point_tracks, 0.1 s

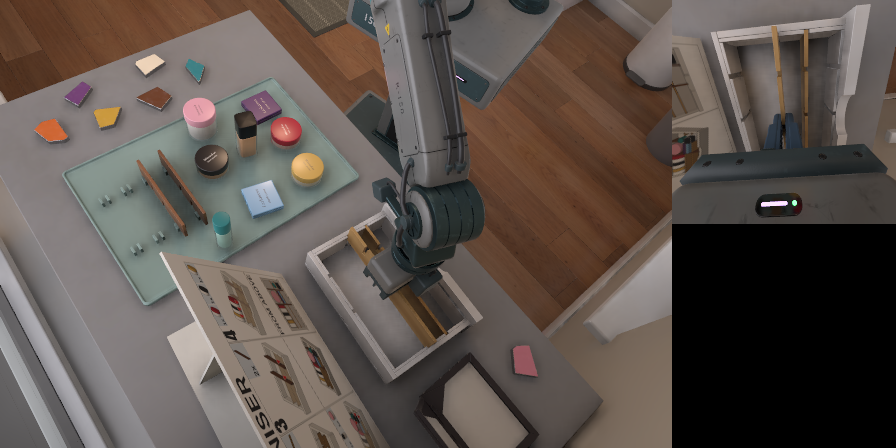R 82 91 706, -15 46 88, 82 -44 37, 4. Camera 721, 14 -45 -88
0: (414.0, 251.2, 0.601)
1: (383.9, 287.8, 0.702)
2: (396.5, 279.8, 0.711)

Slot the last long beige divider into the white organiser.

0: (412.3, 252.3, 0.606)
1: (383.8, 287.8, 0.707)
2: (394.2, 281.3, 0.715)
